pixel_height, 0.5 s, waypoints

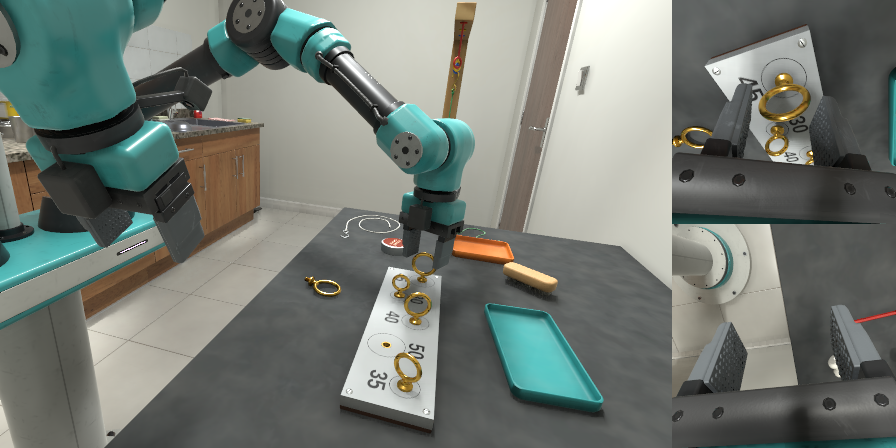R -167 133 331, 11 92 38, 96 0 -28, 72. L 174 257 612, 0 100 0, 71 0 -71, 51. Camera 331, 2 33 95, 100 -6 0

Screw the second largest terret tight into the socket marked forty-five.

R146231198 L425253074499379500500
